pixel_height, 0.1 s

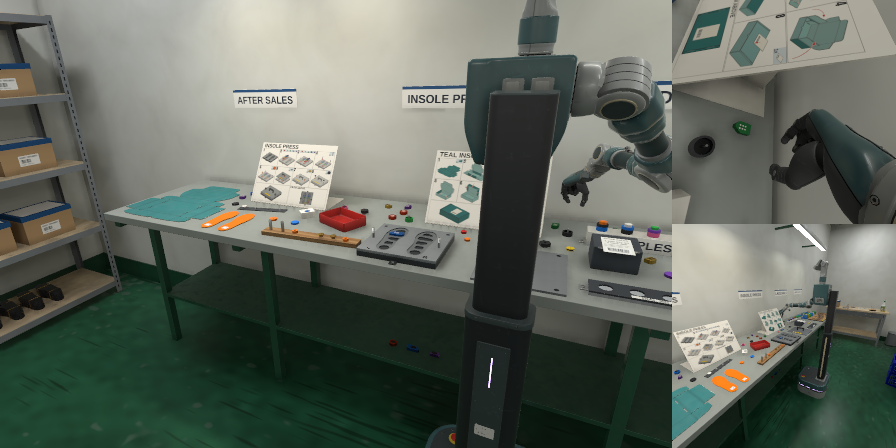R 851 500 1444, 27 95 16, -54 1 84, 21, tips 16 21 124, 15 72 125, 7 43 74, -10 40 66, -21 39 60. Base. Camera 603, -2 35 93, 100 4 0

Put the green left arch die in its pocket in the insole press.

R563205083504473495501t500500500i500500500m500500500r500500500l500500500 B500500500
